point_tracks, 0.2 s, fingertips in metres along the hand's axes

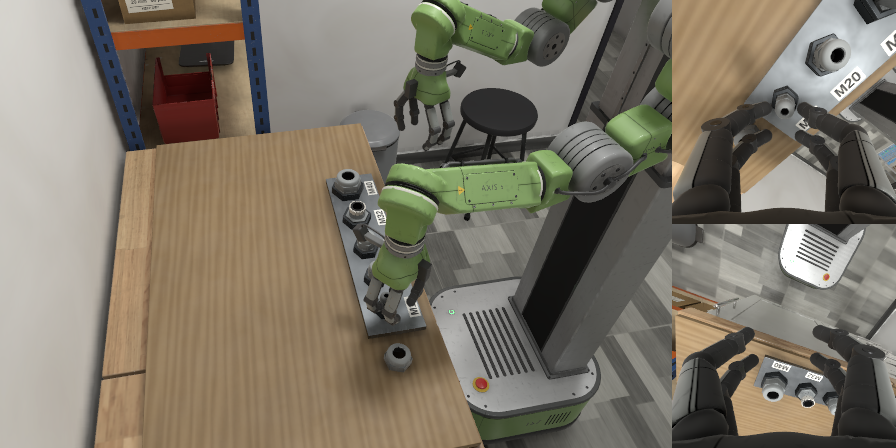R 179 -195 1158, -1 69 72, 56 60 -57, 65, tips 18 -40 147, 18 40 147, -18 40 147, -18 -40 147. L 100 133 935, -1 69 72, 64 -55 54, 28, tips 19 22 147, 18 -22 147, -18 -22 146, -18 22 146. Base. Camera 832, 1 -69 -72
0: (427.3, 80.7, 1.072)
1: (407.0, 120.8, 1.182)
2: (433.0, 141.1, 1.134)
3 thumb: (0.018, -0.040, 0.147)
4 index: (0.018, 0.040, 0.147)
5 middle: (-0.018, 0.040, 0.147)
6 ring: (-0.018, -0.040, 0.147)
10: (401.0, 255.9, 0.848)
11: (402.1, 292.7, 0.947)
12: (385.7, 310.4, 0.922)
13 thumb: (0.019, 0.022, 0.147)
14 index: (0.018, -0.022, 0.147)
15 middle: (-0.018, -0.022, 0.146)
16 ring: (-0.018, 0.022, 0.146)
base: (0.000, 0.000, 0.000)

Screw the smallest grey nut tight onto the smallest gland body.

0: (427.3, 80.7, 1.072)
1: (407.0, 120.8, 1.182)
2: (433.0, 141.2, 1.134)
3 thumb: (0.018, -0.041, 0.147)
5 middle: (-0.018, 0.041, 0.147)
10: (402.5, 252.4, 0.855)
11: (397.0, 287.0, 0.958)
12: (393.7, 309.2, 0.926)
15 middle: (-0.018, -0.021, 0.146)
